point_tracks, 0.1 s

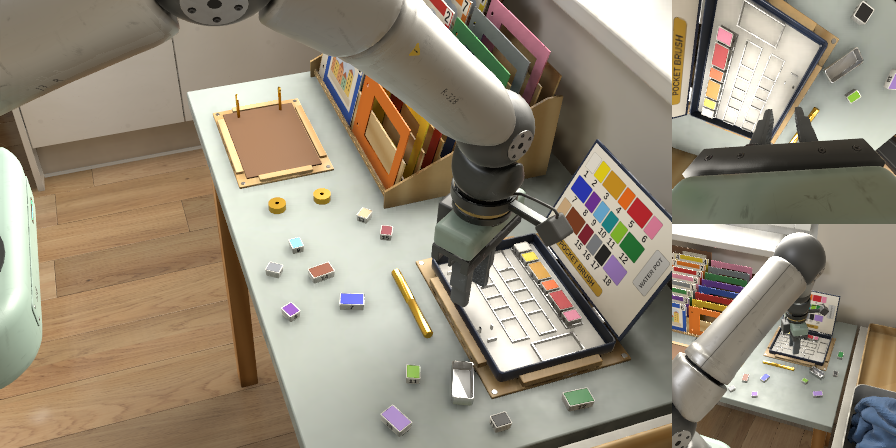R 156 71 923, 1 74 68, -64 52 -56, 30. Base. Camera 726, 0 -74 -67
0: (480.9, 206.3, 0.842)
1: (480.8, 271.6, 0.937)
2: (456.9, 296.2, 0.909)
base: (0.000, 0.000, 0.000)

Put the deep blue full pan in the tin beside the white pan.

0: (439.0, 203.0, 0.846)
1: (439.4, 266.9, 0.943)
2: (420.8, 294.2, 0.911)
